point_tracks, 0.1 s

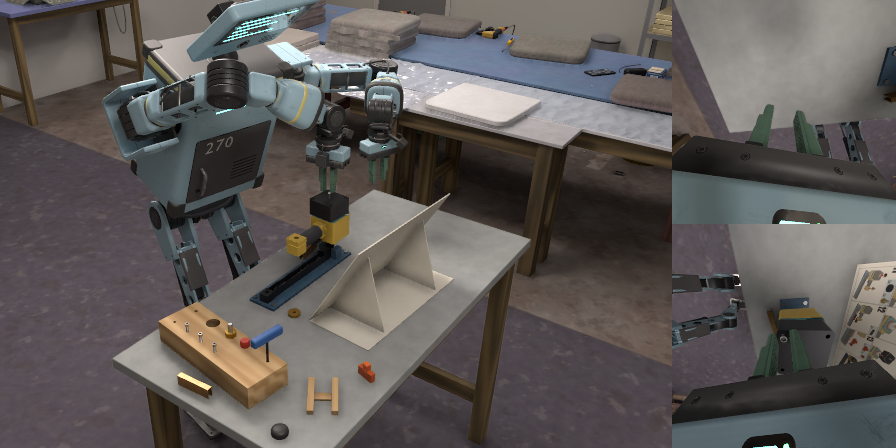R -22 -101 1927, -1 87 48, 90 22 -38, 17. L 126 -142 2121, -1 88 48, -82 27 -51, 29. Base. Camera 1042, 2 -88 -48
0: (327.2, 145.6, 1.869)
1: (321.0, 184.8, 1.935)
2: (333.2, 187.5, 1.920)
10: (378.3, 138.8, 2.064)
11: (370.1, 177.8, 2.109)
12: (383.0, 174.0, 2.134)
base: (0.000, 0.000, 0.000)

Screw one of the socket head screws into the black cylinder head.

0: (327.3, 145.9, 1.869)
1: (320.0, 186.3, 1.927)
2: (334.1, 186.5, 1.927)
10: (378.2, 138.8, 2.064)
11: (370.1, 177.8, 2.109)
12: (382.9, 174.0, 2.134)
